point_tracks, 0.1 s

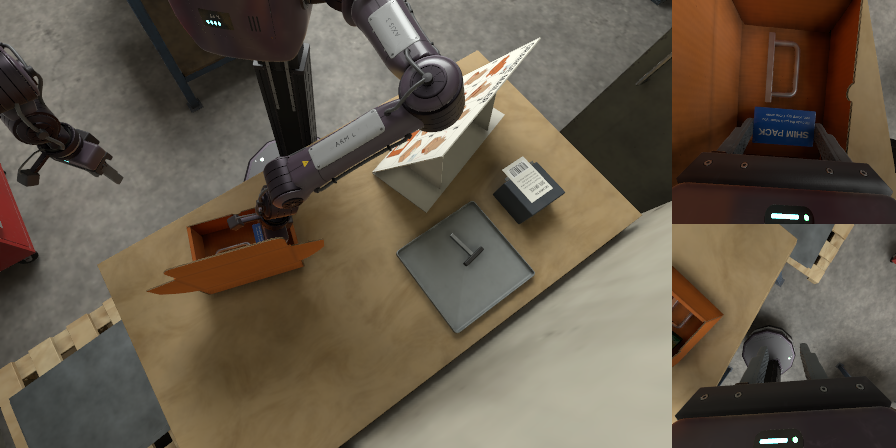R -522 -112 789, 0 32 95, -95 -30 10, 45. L -176 32 879, -30 39 87, -28 -91 30, 84. Base. Camera 1786, 1 -32 -95
0: (66.6, 145.7, 0.675)
1: (117.7, 177.8, 0.786)
2: (92.6, 169.6, 0.792)
10: (272.3, 216.7, 0.774)
11: (261.0, 217.1, 0.895)
12: (270.3, 255.1, 0.863)
base: (0.000, 0.000, 0.000)

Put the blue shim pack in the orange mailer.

0: (66.8, 145.7, 0.675)
1: (118.0, 177.8, 0.786)
2: (92.8, 169.6, 0.792)
10: (274.2, 220.4, 0.797)
11: (263.3, 222.6, 0.915)
12: (271.5, 255.4, 0.887)
